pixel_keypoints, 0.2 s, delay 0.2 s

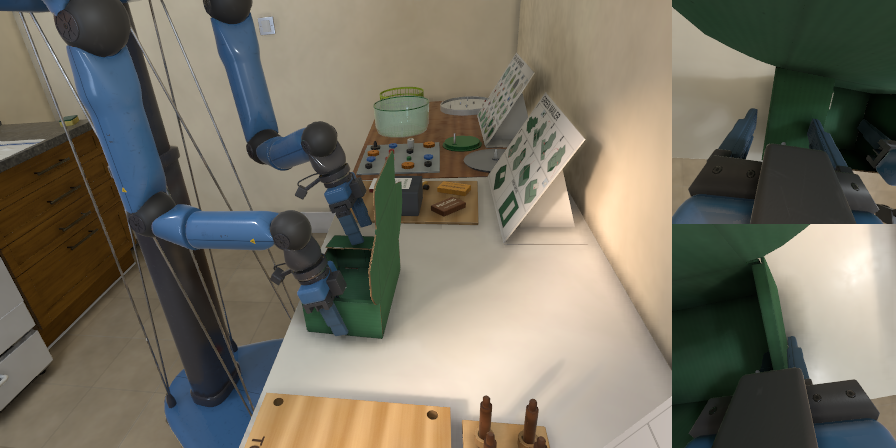R 10 200 914, 41 84 35, -26 48 -84, 13. L 55 13 1044, 40 85 34, -27 46 -84, 73. Base. Camera 1426, -11 -88 -47

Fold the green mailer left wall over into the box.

R478578502506644497503656505 L504472522522551530529525515 B500500500
